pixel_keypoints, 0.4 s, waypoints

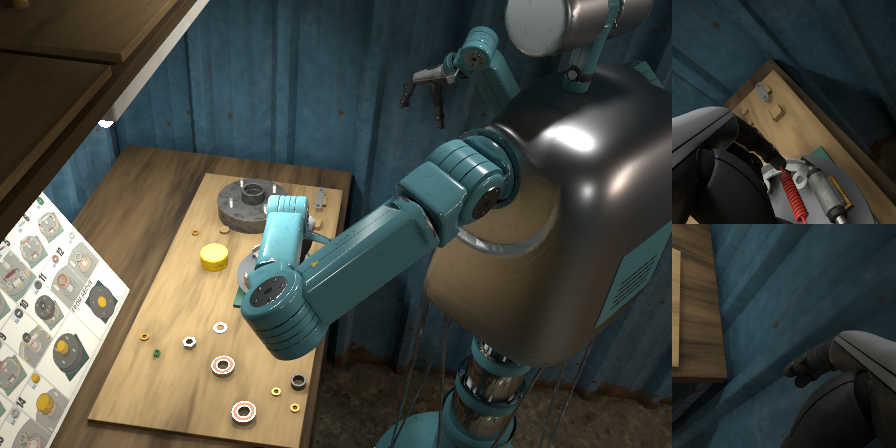R 200 -259 1465, -7 77 63, -65 -52 56, 96, tips 15 -12 123, 21 106 124, 4 106 125. L -70 72 1279, -7 77 63, -11 62 -77, 43, tips 15 -7 124, 15 -87 125, 6 -43 69. Base. Camera 962, 7 -77 -63

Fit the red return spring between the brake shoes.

R593262500 L467485503464566507467542498t500496500i500504500m500500500 B500500500
